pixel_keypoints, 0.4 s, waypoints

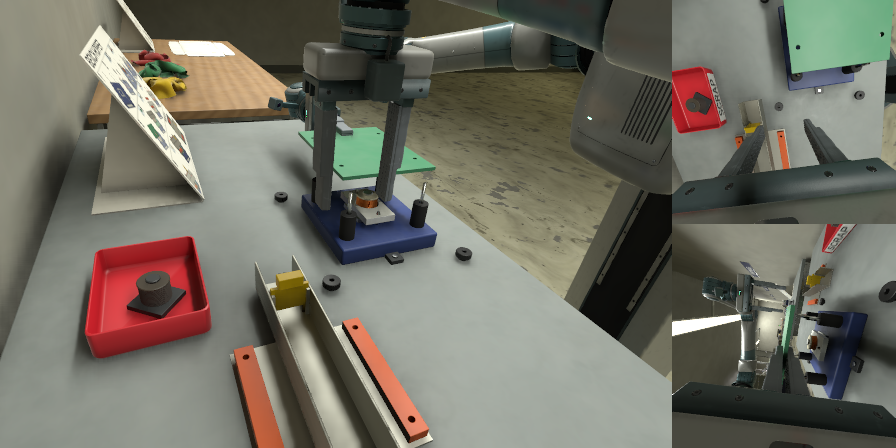R 17 -169 748, 39 50 -77, -7 85 52, 6. L 23 -38 482, -7 85 52, 92 -15 37, 73. Base. Camera 1175, 7 -86 -51

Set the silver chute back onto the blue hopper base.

R492358471517379468516395464 L501438253532587295447616277 B500500500
